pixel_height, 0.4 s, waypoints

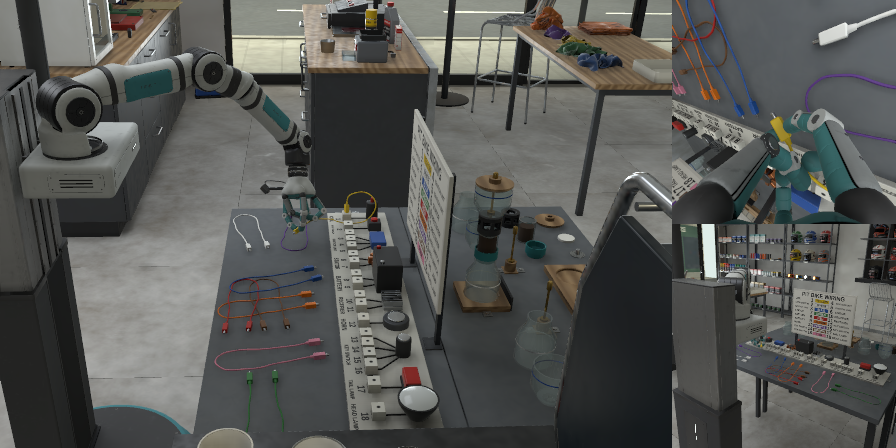R -91 945 1915, 4 86 -51, 81 27 52, 38, tips 0 28 99, 11 -3 142, 16 21 108, -16 21 108, -13 -2 144. Base. Camera 1022, 1 44 90, 100 -2 0

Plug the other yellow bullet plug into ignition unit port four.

R302213117489488446500t500500500i489502493m500500500r500500500l513500492 B500500500
